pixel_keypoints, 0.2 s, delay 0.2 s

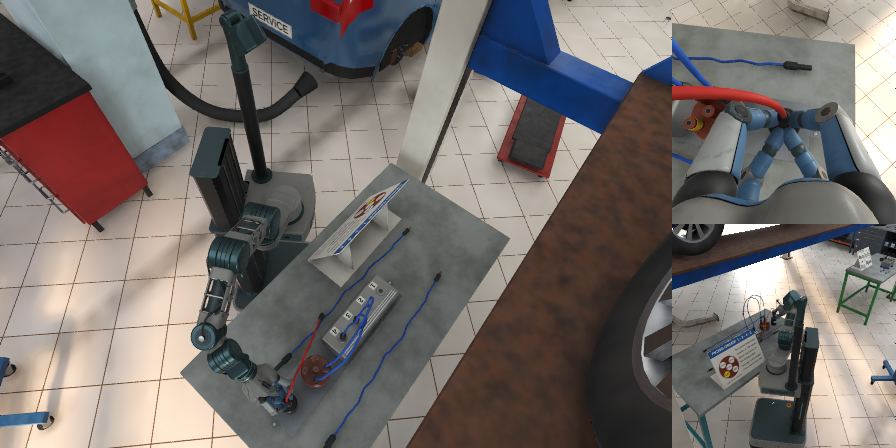R -162 534 1128, 53 68 51, -84 50 20, 9, tips 0 -20 155, 19 0 155, 0 8 150, -9 0 151. Base. Camera 1363, 4 -51 -86

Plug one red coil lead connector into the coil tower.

R423732503449757505444761503t500524486i463499473m500477481r524500481 B500500500
